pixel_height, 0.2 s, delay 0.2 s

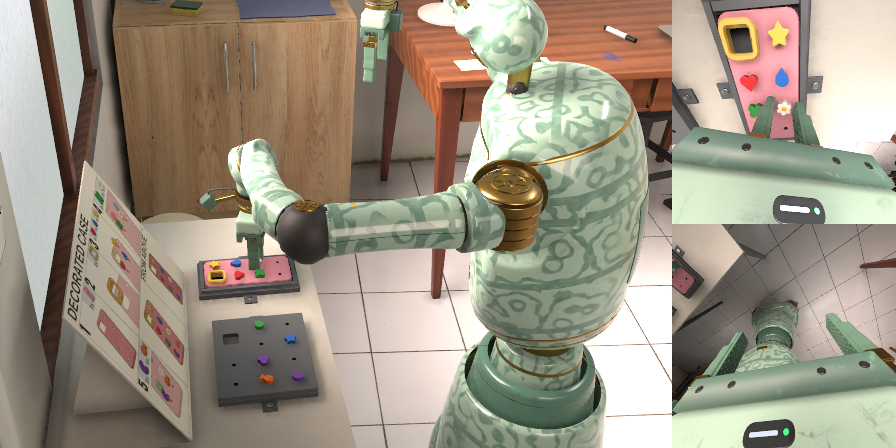R 99 664 1581, 0 100 0, 26 0 97, 110. L -126 950 1302, 0 100 0, 12 0 99, 26. Base. Camera 984, 2 55 83, 100 -3 0

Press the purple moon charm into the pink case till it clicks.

R375063321 L255253047500500500500
